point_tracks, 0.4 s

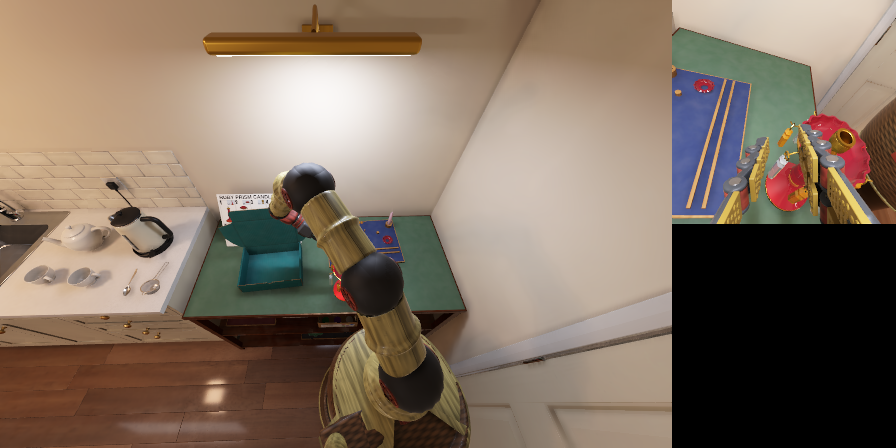R -2 81 962, 77 50 38, 8 52 -85, 33. Base. Camera 1080, 0 -62 -78
0: (311.9, 228.0, 0.916)
1: (334.2, 238.2, 0.985)
2: (335.1, 245.6, 0.940)
base: (0.000, 0.000, 0.000)

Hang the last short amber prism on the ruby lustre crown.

0: (328.7, 211.6, 0.981)
1: (343.3, 227.1, 1.058)
2: (344.2, 233.4, 1.012)
